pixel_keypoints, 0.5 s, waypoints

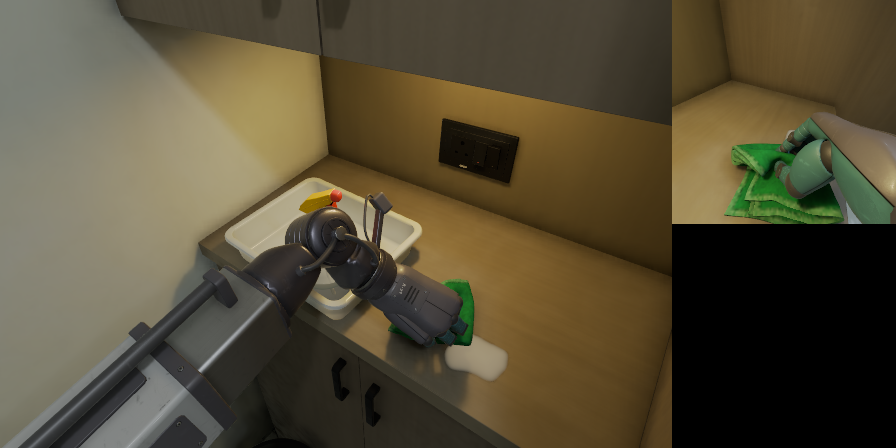R 152 126 606, 38 40 83, 77 36 -53, 4, tips 15 43 118, 23 61 123, 5 62 124, -12 55 117, -28 53 107. Camera 521, -7 -77 -63

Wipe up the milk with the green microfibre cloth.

R657624449656649457670659460t506529482i496472489m500485493r500502501
